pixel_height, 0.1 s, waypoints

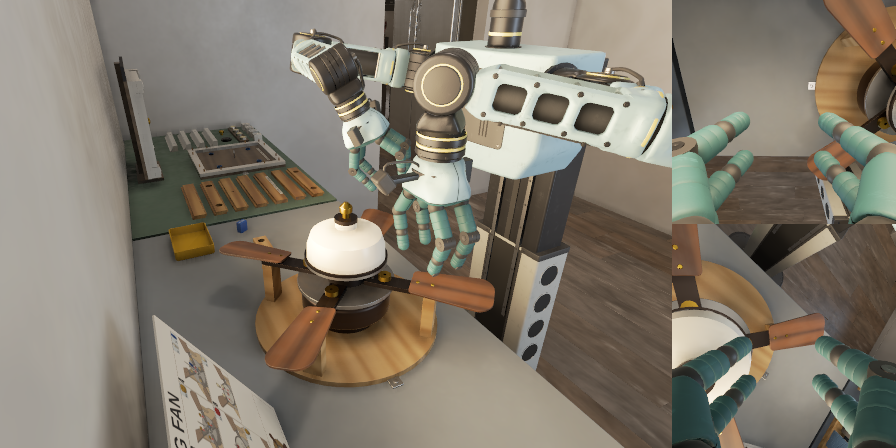R 98 296 785, 47 88 -1, 81 -44 -40, 50, tips 19 -33 131, 19 33 131, -19 33 131, -19 -33 131. L 124 300 507, 0 100 0, -42 0 91, 54, tips 19 35 131, 19 -35 131, -19 -35 131, -19 35 131. Base. Camera 631, 0 46 89, 100 1 0

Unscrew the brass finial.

R359178326510525539499i500500500m500500500r500500500 L429249330500500500501t500500500i500500499m500500499r500500499 B501500500
